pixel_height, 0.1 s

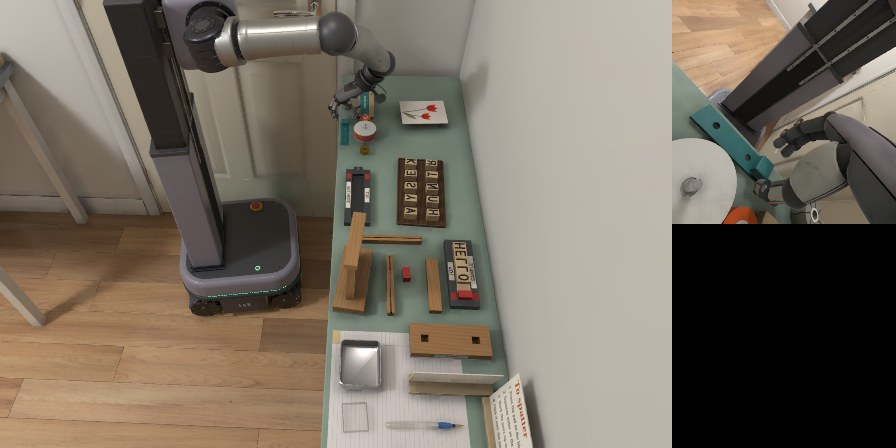R 26 1041 1220, -1 100 0, -100 -1 4, 37, tips 13 14 105, 20 64 105, 5 64 105, -8 34 55. Base. Camera 1075, 0 79 62, 100 0 0

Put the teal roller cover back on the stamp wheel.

R344116032500500500498t500503500i500498500m500498500r500500500 B500500500
